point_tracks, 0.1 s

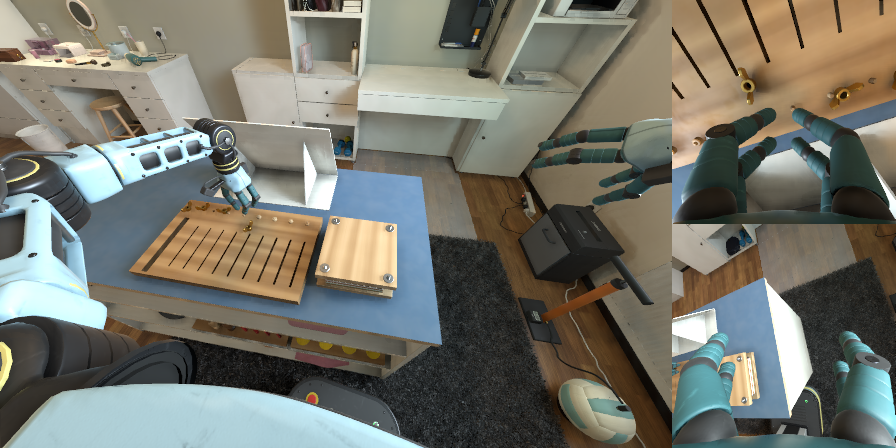R 416 -89 389, -11 9 99, 87 48 5, 112, tips 19 -66 131, 19 66 131, -19 66 131, -19 -66 131. L -277 -58 681, 0 65 76, -85 -40 34, 16, tips 18 16 131, 19 -16 131, -19 -16 131, -19 16 131. Base. Head 17 50. Camera 1332, 0 -65 -76
0: (691.2, 139.8, 0.270)
1: (543.5, 152.7, 0.386)
2: (605.4, 190.2, 0.393)
3: (0.019, -0.066, 0.131)
4: (0.019, 0.066, 0.131)
5: (-0.019, 0.066, 0.131)
6: (-0.019, -0.066, 0.131)
10: (229.7, 171.4, 0.590)
11: (239.7, 201.7, 0.687)
12: (248.2, 206.0, 0.675)
13: (0.018, 0.016, 0.131)
14: (0.019, -0.016, 0.131)
15: (-0.019, -0.016, 0.131)
16: (-0.019, 0.016, 0.131)
base: (0.000, 0.000, 0.000)
head: (0.295, 0.866)

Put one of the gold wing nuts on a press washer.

0: (691.1, 139.9, 0.270)
1: (543.5, 152.7, 0.386)
2: (605.3, 190.2, 0.393)
3: (0.019, -0.065, 0.131)
5: (-0.019, 0.065, 0.131)
6: (-0.019, -0.065, 0.131)
10: (229.6, 171.0, 0.585)
11: (239.7, 201.6, 0.682)
12: (248.2, 205.9, 0.671)
16: (-0.019, 0.016, 0.132)
